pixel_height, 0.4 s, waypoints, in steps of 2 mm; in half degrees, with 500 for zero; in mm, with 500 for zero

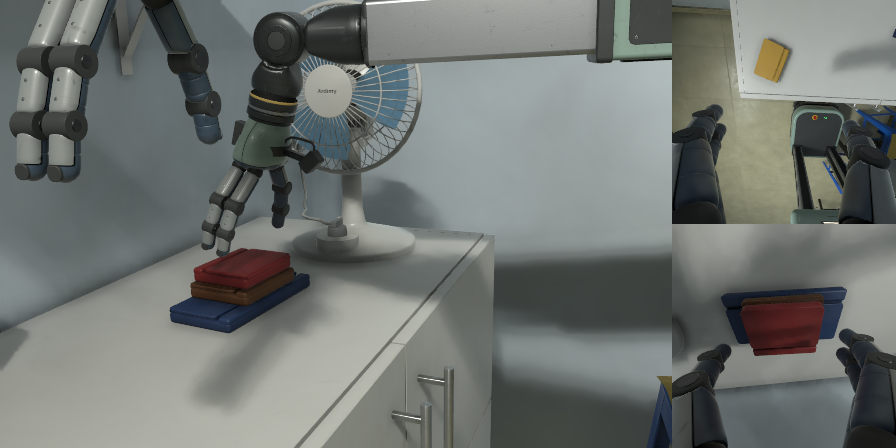R -120 218 865, -25 96 11, -48 -2 -88, 120, tips 0 -69 145, 12 68 147, -12 68 147. L -124 46 429, 0 100 0, 41 0 91, 126, tips 0 75 145, 12 -74 147, -12 -74 147. Camera 1122, -1 24 97, 100 3 0

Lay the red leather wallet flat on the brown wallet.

R300187479501500501499t500500500i500500500m500500500 L139135538
